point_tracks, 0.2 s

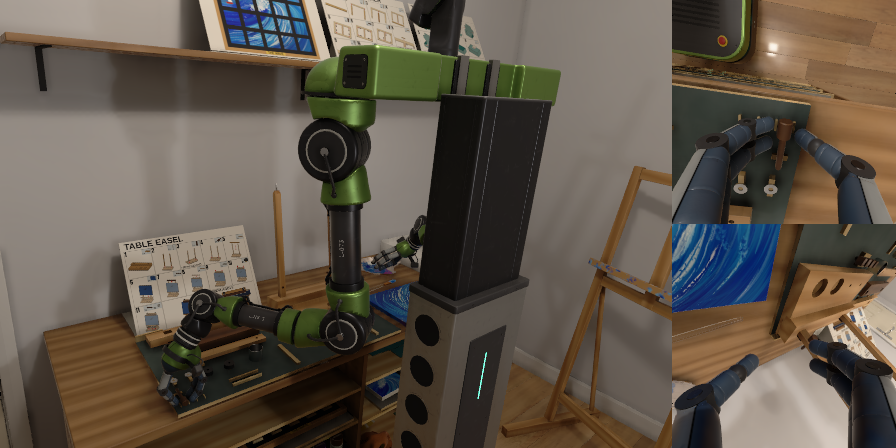R 163 155 1689, -82 55 17, -38 -29 -88, 54, tips 0 -36 146, 12 35 147, -12 35 147. L -371 419 1099, -7 95 29, -76 14 -64, 22, tips 0 20 145, 12 -19 146, -12 -19 146. Base. Camera 773, 6 -95 -29
0: (405.9, 247.2, 1.668)
1: (381.5, 266.5, 1.722)
2: (375.6, 262.4, 1.656)
3: (0.000, -0.036, 0.146)
4: (0.012, 0.035, 0.147)
5: (-0.012, 0.035, 0.147)
10: (180.4, 352.9, 1.063)
11: (173.5, 399.3, 1.085)
12: (190.5, 392.5, 1.112)
13: (0.000, 0.020, 0.145)
14: (0.012, -0.019, 0.146)
15: (-0.012, -0.019, 0.146)
base: (0.000, 0.000, 0.000)

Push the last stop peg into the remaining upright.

0: (405.7, 247.2, 1.668)
1: (381.3, 266.5, 1.722)
2: (375.5, 262.3, 1.656)
10: (180.4, 353.8, 1.064)
11: (175.6, 399.4, 1.089)
12: (189.0, 394.0, 1.110)
13: (0.000, 0.016, 0.145)
14: (0.012, -0.014, 0.146)
15: (-0.012, -0.015, 0.146)
